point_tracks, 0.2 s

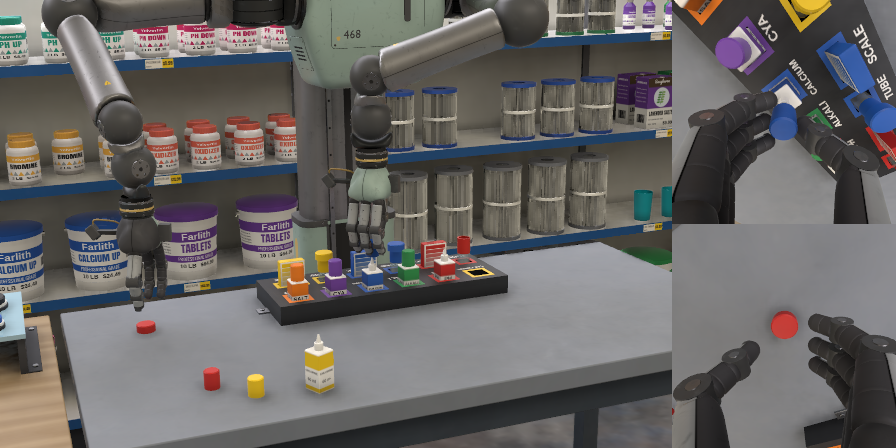R -342 127 1697, 2 97 24, 7 -24 97, 45, tips 0 -32 145, 23 31 147, 0 31 147, -23 31 147. L 69 35 1781, 2 97 25, 40 -24 89, 20, tips 0 19 145, 23 -15 146, 0 -18 148, -23 -15 146. Base. Camera 608, -3 -97 -25
0: (137.5, 229.0, 1.668)
1: (137.5, 300.2, 1.665)
2: (147.2, 288.7, 1.728)
3: (0.000, -0.032, 0.145)
4: (0.023, 0.031, 0.147)
5: (0.000, 0.031, 0.147)
6: (-0.023, 0.031, 0.147)
10: (370.9, 178.9, 1.752)
11: (375.8, 239.2, 1.799)
12: (367.9, 244.6, 1.764)
13: (0.000, 0.019, 0.145)
14: (0.023, -0.015, 0.146)
15: (0.000, -0.018, 0.148)
16: (-0.023, -0.015, 0.146)
base: (0.000, 0.000, 0.000)

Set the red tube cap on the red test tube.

0: (139.3, 240.6, 1.673)
1: (139.2, 311.7, 1.670)
2: (148.9, 299.7, 1.733)
10: (371.2, 185.0, 1.755)
11: (374.5, 246.1, 1.796)
12: (369.7, 249.5, 1.774)
13: (0.000, 0.017, 0.144)
14: (0.023, -0.015, 0.147)
15: (0.000, -0.014, 0.146)
16: (-0.023, -0.015, 0.147)
